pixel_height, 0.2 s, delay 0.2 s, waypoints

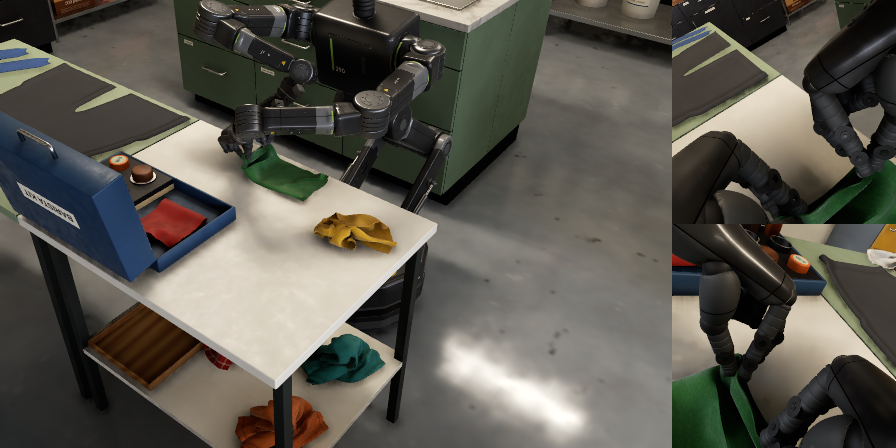R -171 984 1642, -3 97 -23, -99 -5 -9, 0, tips 15 40 124, 24 45 124, 6 50 125, -10 43 56, -22 42 51. L -217 986 1575, 14 96 24, 68 8 -73, 0, tips 16 -39 125, 25 -50 126, 7 -53 126, -10 -43 56, -22 -42 51. Base. Camera 1044, 2 61 79, 100 -3 0

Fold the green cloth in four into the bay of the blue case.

R267135082501499501500t501511496i498496498m500495497r500500500l501500500 L247148080501494501500t500487496i498506498m499506497r500500500l501501501 B500500500
